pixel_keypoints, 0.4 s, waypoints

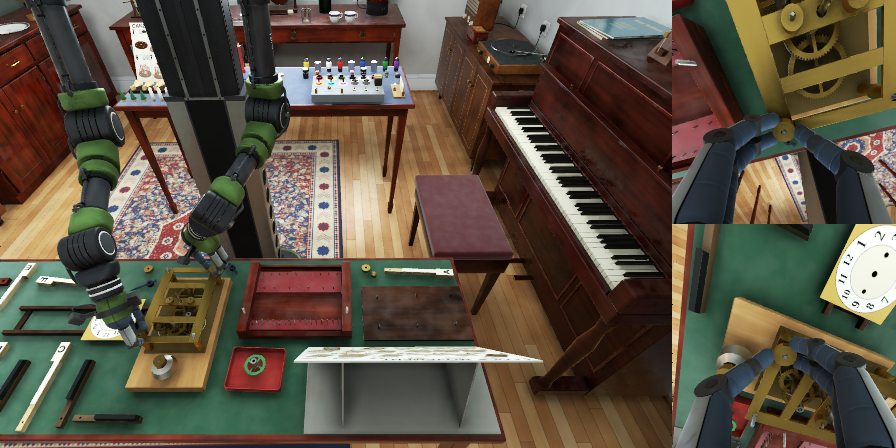R -453 252 812, 1 71 71, -46 -62 63, 18, tips 0 -19 145, 12 15 146, -12 16 147. L -328 116 947, 1 71 70, -92 -26 28, 15, tips 0 19 144, 12 -14 146, -12 -13 146. Base. Camera 1655, -1 -71 -71

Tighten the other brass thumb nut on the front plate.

R279619500303674497302650503t500499500i500503500m500501499 L365516500375557504378567497t500501500i500499500m500499500 B500500500
